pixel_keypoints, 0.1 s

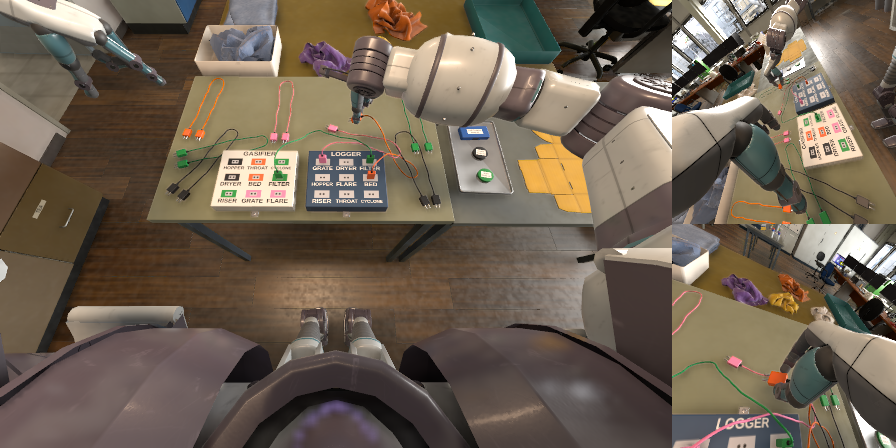R 74 -348 706, -7 34 94, 35 -87 35, 10, tips 22 37 153, 23 78 155, 9 56 78. L -468 -309 495, 0 36 93, -97 24 -10, 85, tips 22 14 152, 22 -129 153, 8 -54 93. Base. Head 0 69. Camera 697, 0 -36 -93

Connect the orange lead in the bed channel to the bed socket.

R515282493512341495513334491t501507499i501493499m500499500 L228193502266297502313285500t500500500i501500500m500501500 B500500500
